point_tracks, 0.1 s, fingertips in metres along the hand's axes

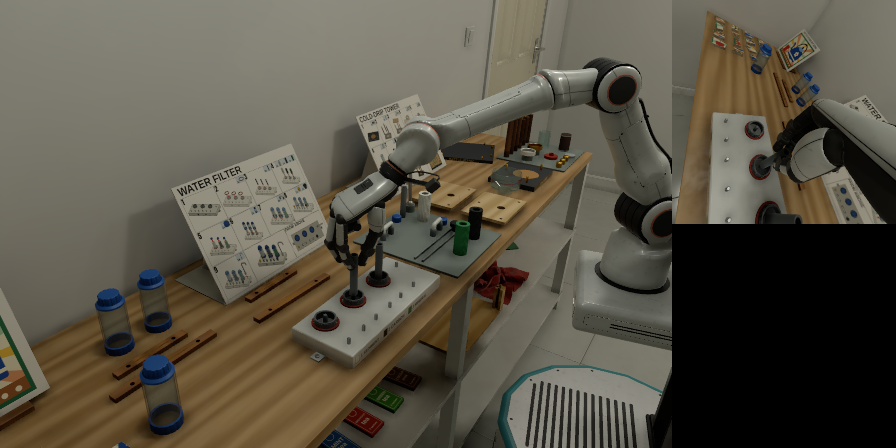R 43 77 1182, -4 89 45, -96 9 -26, 7, tips 20 52 177, 33 80 178, 9 82 178, -14 61 80, -31 59 73. Base. Camera 1517, 0 -90 -44
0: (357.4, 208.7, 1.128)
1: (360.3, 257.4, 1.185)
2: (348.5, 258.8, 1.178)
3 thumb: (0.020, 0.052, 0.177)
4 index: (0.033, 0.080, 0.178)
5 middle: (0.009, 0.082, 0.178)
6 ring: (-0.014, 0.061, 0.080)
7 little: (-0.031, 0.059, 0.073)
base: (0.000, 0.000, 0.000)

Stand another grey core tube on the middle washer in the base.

0: (357.4, 210.3, 1.131)
1: (358.7, 259.0, 1.187)
2: (350.0, 260.0, 1.182)
3 thumb: (0.020, 0.062, 0.174)
4 index: (0.032, 0.075, 0.177)
5 middle: (0.009, 0.075, 0.176)
7 little: (-0.030, 0.059, 0.073)
